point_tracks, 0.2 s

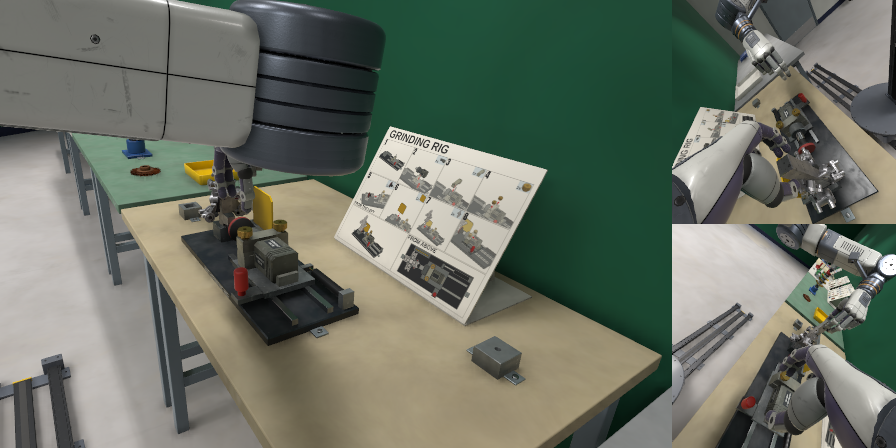R -159 -44 734, -4 92 38, -56 -34 76, 60, tips 15 9 124, 23 85 126, 6 84 126, -10 41 66, -22 39 59. L -247 -167 996, -3 93 38, -56 -33 76, 40, tips 16 -19 124, 24 -74 126, 7 -74 125, -10 -40 66, -21 -39 60. Base. Camera 466, 4 -92 -38
0: (231.7, 119.7, 0.689)
1: (245.8, 203.0, 0.704)
2: (225.9, 188.5, 0.765)
3: (0.015, 0.009, 0.124)
4: (0.023, 0.085, 0.126)
5: (0.006, 0.084, 0.126)
6: (-0.010, 0.041, 0.066)
7: (-0.022, 0.039, 0.059)
10: (217.3, 88.6, 0.951)
11: (216.1, 143.3, 1.019)
12: (226.5, 148.8, 0.973)
13: (0.016, -0.019, 0.124)
14: (0.024, -0.074, 0.126)
15: (0.007, -0.074, 0.125)
16: (-0.010, -0.040, 0.066)
17: (-0.021, -0.039, 0.060)
base: (0.000, 0.000, 0.000)

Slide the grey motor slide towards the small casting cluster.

0: (232.8, 140.2, 0.700)
1: (245.3, 220.8, 0.719)
2: (227.9, 206.7, 0.773)
3: (0.015, 0.013, 0.124)
4: (0.023, 0.084, 0.126)
5: (0.006, 0.082, 0.126)
6: (-0.010, 0.041, 0.065)
7: (-0.021, 0.039, 0.059)
10: (216.3, 70.9, 0.937)
11: (215.0, 127.4, 1.006)
12: (225.6, 132.3, 0.960)
14: (0.023, -0.074, 0.126)
17: (-0.021, -0.040, 0.059)
